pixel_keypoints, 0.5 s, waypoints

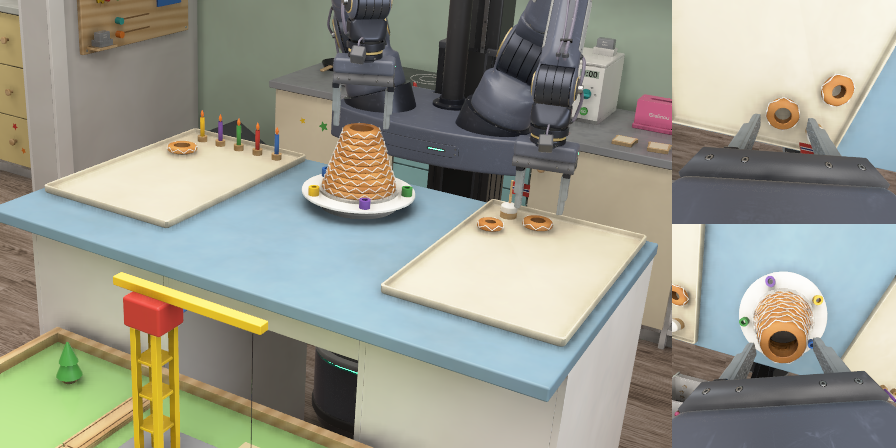R 48 -195 1852, -4 92 39, -99 -8 7, 82. L 375 -37 1819, -4 92 38, -94 -17 30, 67. Base. Camera 704, 5 -92 -39

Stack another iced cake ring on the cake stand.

R486226523 L709377500 B500500500
